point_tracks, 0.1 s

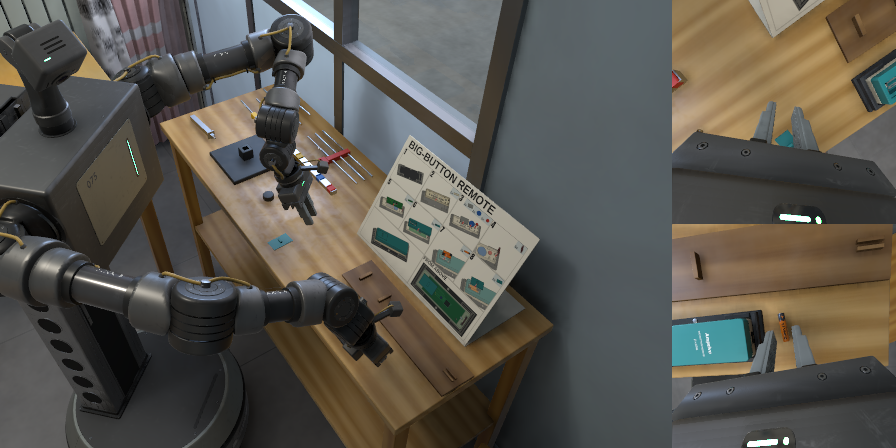R 86 276 1271, 30 47 83, 64 54 -54, 23. L -66 -20 1502, 34 72 61, -24 69 -69, 23. Base. Camera 1133, 0 -70 -71
0: (360.5, 333.3, 1.171)
1: (368.4, 344.2, 1.282)
2: (382.0, 357.5, 1.259)
10: (291.2, 179.1, 1.430)
11: (306.8, 220.9, 1.488)
12: (311.3, 209.4, 1.517)
base: (0.000, 0.000, 0.000)

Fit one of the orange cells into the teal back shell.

0: (360.4, 337.6, 1.182)
1: (368.2, 348.1, 1.293)
2: (381.7, 361.3, 1.270)
10: (291.3, 179.2, 1.430)
11: (307.0, 221.0, 1.488)
12: (311.5, 209.5, 1.517)
